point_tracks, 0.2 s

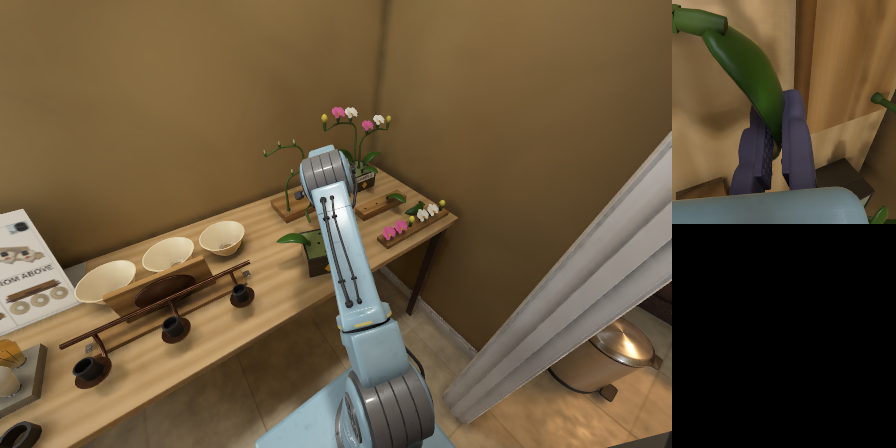R -87 -82 995, -36 51 78, -68 -71 15, 7. Camera 695, 0 -75 -66
0: (322.5, 182.1, 0.902)
1: (314.8, 204.3, 0.993)
2: (310.1, 199.3, 0.997)

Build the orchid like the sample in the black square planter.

0: (327.5, 175.7, 0.876)
1: (313.6, 195.4, 0.967)
2: (309.8, 191.6, 0.965)
